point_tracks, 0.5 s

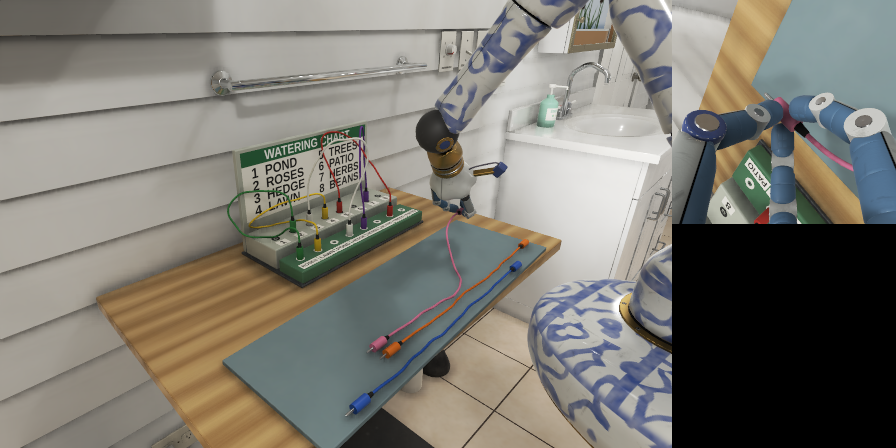R 275 -37 925, 40 49 78, -55 81 -23, 9, tips 0 -10 146, 12 6 146, -13 6 146. Base. Camera 446, -1 -91 -42
0: (450.2, 174.5, 0.832)
1: (463.5, 200.8, 0.928)
2: (457.2, 211.4, 0.922)
3: (0.000, -0.010, 0.146)
4: (0.012, 0.006, 0.146)
5: (-0.013, 0.006, 0.146)
base: (0.000, 0.000, 0.000)

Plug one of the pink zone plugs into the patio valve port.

0: (398.2, 174.5, 0.845)
1: (414.4, 199.9, 0.944)
2: (409.4, 206.9, 0.941)
3: (0.000, -0.008, 0.145)
4: (0.006, 0.005, 0.143)
5: (-0.006, 0.005, 0.143)
